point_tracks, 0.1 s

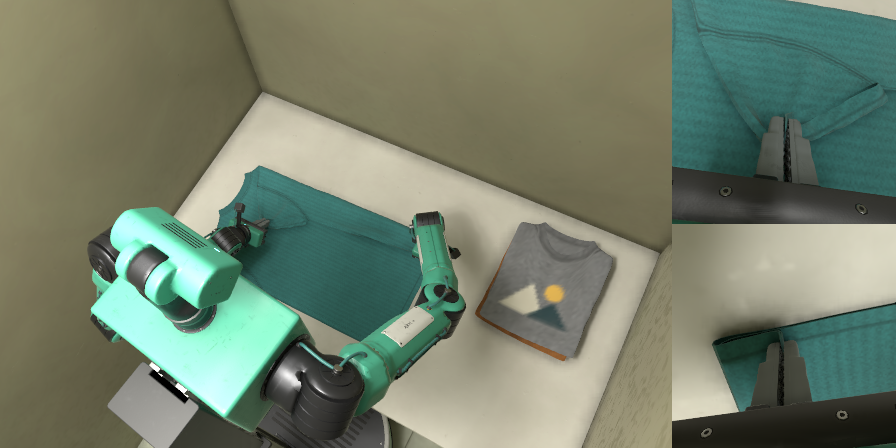R 275 91 1890, 13 42 90, -51 81 -30, 2. L -225 -3 1989, 44 -28 86, 86 40 -31, 3. Base. Camera 1792, -13 -43 -89
0: (427.2, 237.4, 1.782)
1: (428.9, 250.4, 1.893)
2: (425.5, 256.5, 1.886)
10: (241.7, 233.0, 1.887)
11: (266.3, 223.4, 1.986)
12: (260.3, 220.5, 1.993)
base: (0.000, 0.000, 0.000)

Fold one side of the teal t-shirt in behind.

0: (427.0, 237.6, 1.782)
1: (428.5, 250.9, 1.893)
2: (425.4, 256.4, 1.887)
10: (241.2, 233.6, 1.888)
11: (265.5, 223.6, 1.987)
12: (260.3, 221.1, 1.993)
